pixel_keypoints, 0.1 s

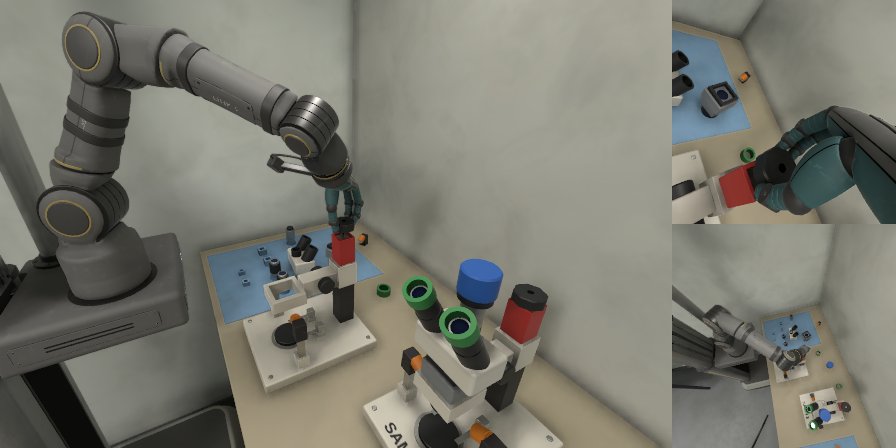R 13 -2 593, 0 90 44, 55 -37 75, 33, tips 13 17 104, 18 63 105, 3 63 105. Base. Camera 1284, -1 -90 -44

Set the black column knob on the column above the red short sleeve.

R505408505500507515510496495t501514497i499491498m500496499 B500500500
